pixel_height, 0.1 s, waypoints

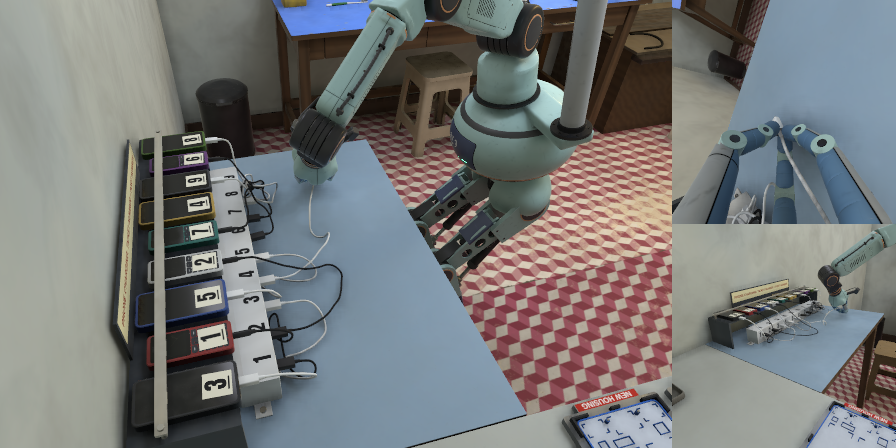R -51 638 890, -8 75 65, 10 66 -75, 0, tips 0 -14 149, 5 3 148, -3 3 148. Base. Camera 672, 0 66 75, 100 0 0

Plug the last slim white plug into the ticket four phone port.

R313171040504486501521t500524487i476486481m524485481 B500500500
